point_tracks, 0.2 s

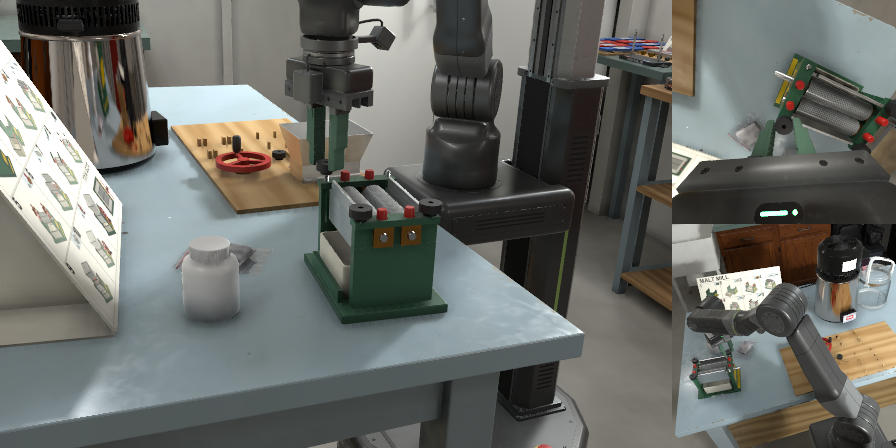R -12 -85 971, -3 93 37, 70 28 -66, 25. Base. Camera 1256, 3 -93 -36
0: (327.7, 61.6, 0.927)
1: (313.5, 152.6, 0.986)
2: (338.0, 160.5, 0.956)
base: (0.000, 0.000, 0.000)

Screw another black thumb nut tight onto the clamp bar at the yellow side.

0: (328.4, 62.6, 0.929)
1: (320.5, 155.7, 0.979)
2: (331.4, 159.2, 0.965)
